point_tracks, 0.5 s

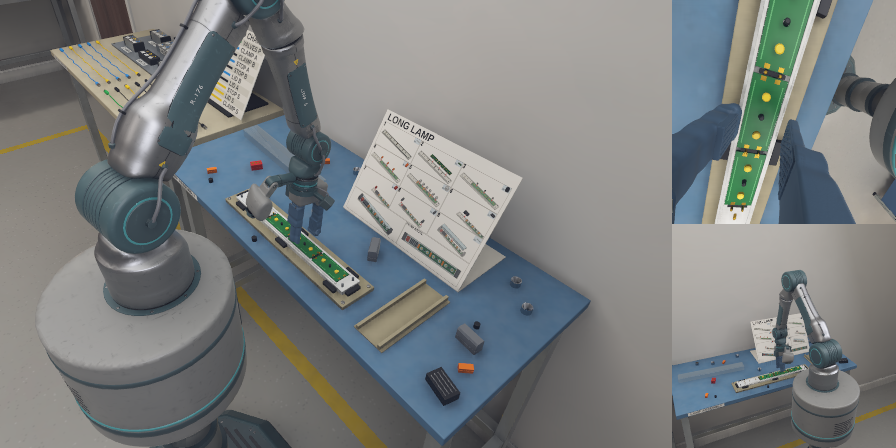R -97 31 1192, -15 83 54, -76 25 -60, 45. Base. Camera 853, 1 -77 -64
0: (301.2, 193.6, 1.127)
1: (306.0, 231.9, 1.211)
2: (285.0, 238.9, 1.172)
base: (0.000, 0.000, 0.000)

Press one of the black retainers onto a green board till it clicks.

0: (282.1, 177.8, 1.169)
1: (284.7, 216.9, 1.246)
2: (270.9, 221.0, 1.220)
